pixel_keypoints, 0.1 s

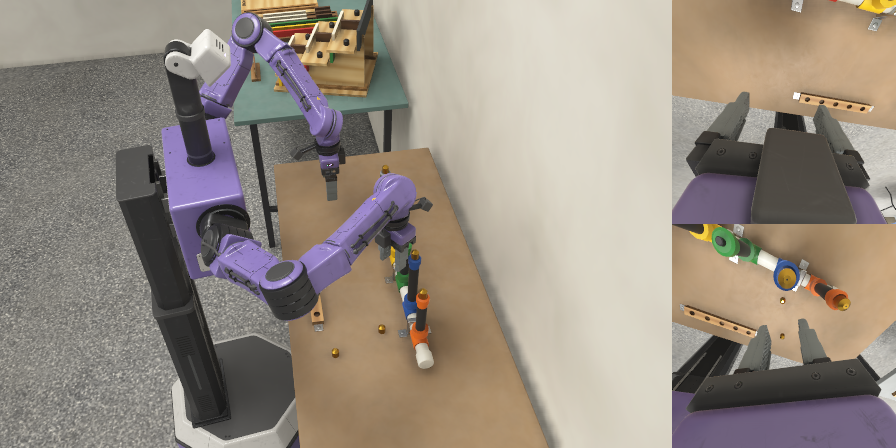R 135 84 1468, 4 73 69, 67 49 -56, 40. L -17 -112 1752, 4 72 69, 13 68 -72, 94. Base. Camera 2146, -4 -72 -69

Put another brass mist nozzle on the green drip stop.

R547526520535575512559581527 L491389500 B500500500
